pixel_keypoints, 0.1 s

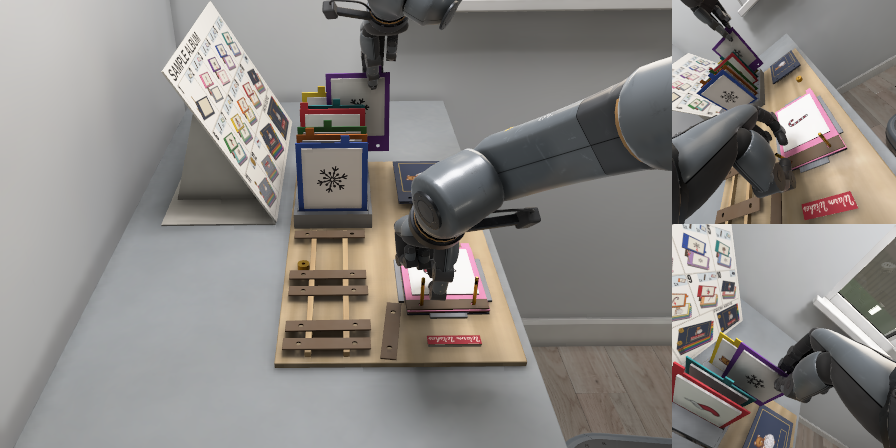R 62 -249 1135, 0 80 60, 0 -60 80, 0, tips 17 39 123, 24 55 124, 6 55 124, -14 43 57. L 123 78 874, 2 85 53, 18 52 -84, 10, tips 17 -27 108, 25 -62 109, 6 -44 64, -14 -43 57. Base. Camera 582, -1 -85 -53

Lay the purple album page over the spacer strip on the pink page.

R569178500567287497565281498t502517494i499491496m500493497r500500500 L597460495596590493589567498t500501500i501497500m500500505r500501505 B500500500
